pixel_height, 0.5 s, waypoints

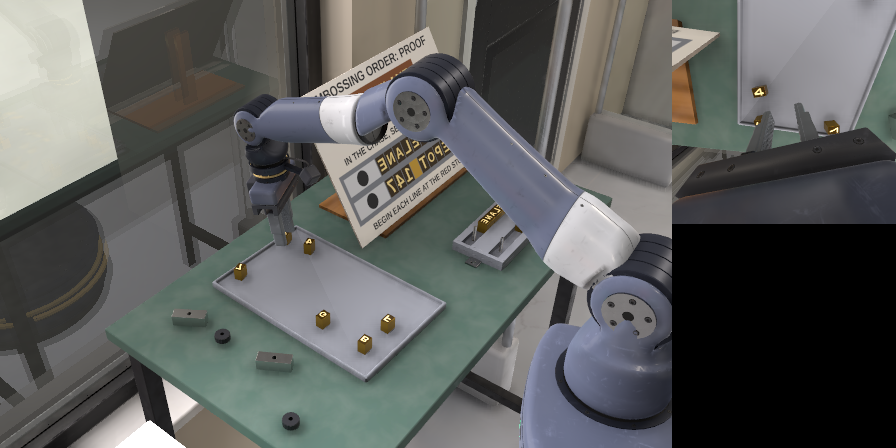R -105 808 1062, 12 99 -5, -27 -2 -96, 32. Base. Camera 874, -1 60 80, 100 2 0

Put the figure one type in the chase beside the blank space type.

R283218058502511499500 B500500500
